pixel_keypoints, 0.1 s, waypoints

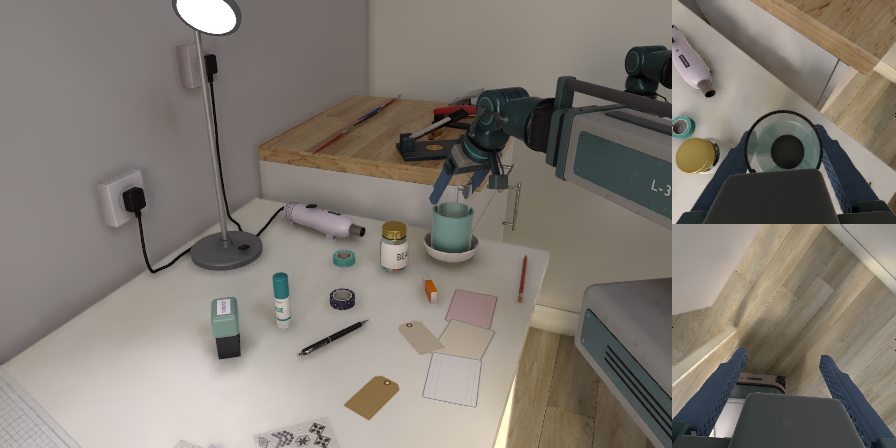R 677 -137 1281, 3 90 44, 99 -8 8, 80. L 224 -57 1060, -16 52 84, 94 -17 29, 63. Camera 556, -3 -90 -44

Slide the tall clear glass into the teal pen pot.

R796336500765414500805409500 L637396500636449502591461497
